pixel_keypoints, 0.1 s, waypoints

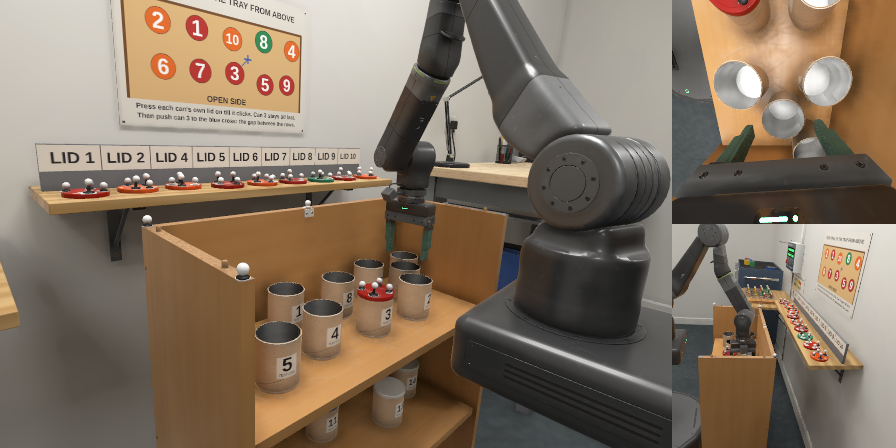R 171 64 949, -5 97 22, -75 -18 63, 86. Base. Camera 390, 4 -97 -22

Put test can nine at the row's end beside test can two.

R572481506587561505551546505 B500500500
